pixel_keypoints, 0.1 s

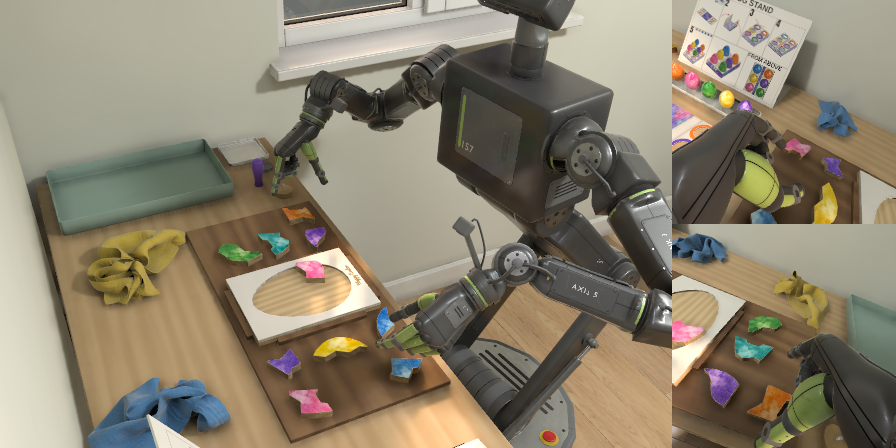R -82 -85 1590, 13 95 29, -92 23 -33, 72, tips 15 -12 123, 15 106 124, 7 44 75, -10 40 66, -22 39 60. L 87 170 1162, -73 32 61, 39 -54 75, 31, tips 15 -15 125, 15 -79 125, 6 -44 74, -10 -40 66, -22 -39 59. Base. Camera 953, 0 -81 -58

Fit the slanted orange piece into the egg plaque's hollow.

R448364503472438501439448504t500512502i500489502m500500500r500500501l500500500 L613629500557642498547669502t500500500i500499500m500500500r500500499l500500500
